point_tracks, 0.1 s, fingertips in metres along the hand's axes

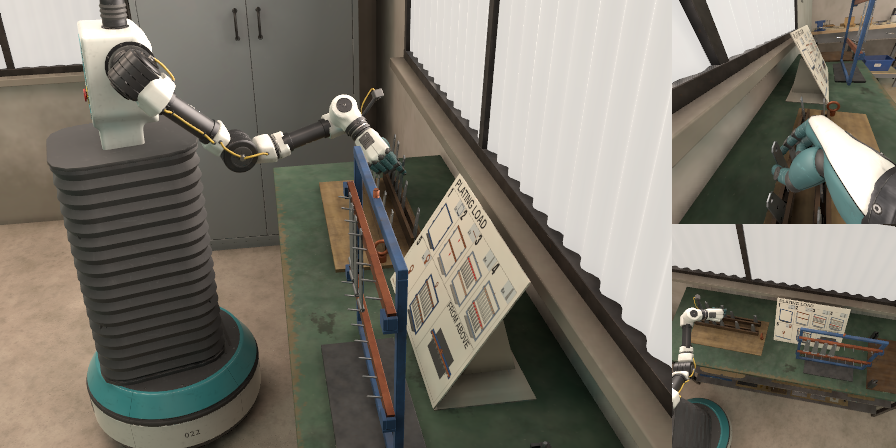R 175 -150 1825, 69 60 40, 9 47 -88, 8, tips 15 30 124, 16 64 125, 7 43 67, -10 41 60, -21 41 54. Base. Camera 1681, -3 -87 -49
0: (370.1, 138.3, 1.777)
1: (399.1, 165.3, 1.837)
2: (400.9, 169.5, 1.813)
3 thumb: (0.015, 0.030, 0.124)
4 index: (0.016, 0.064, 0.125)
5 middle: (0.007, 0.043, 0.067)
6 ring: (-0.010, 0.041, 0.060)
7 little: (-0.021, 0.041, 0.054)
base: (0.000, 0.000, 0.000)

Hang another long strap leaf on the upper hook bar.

0: (367.3, 135.3, 1.772)
1: (396.8, 163.0, 1.828)
2: (398.1, 166.0, 1.811)
3 thumb: (0.015, 0.035, 0.123)
4 index: (0.016, 0.059, 0.124)
7 little: (-0.021, 0.041, 0.053)
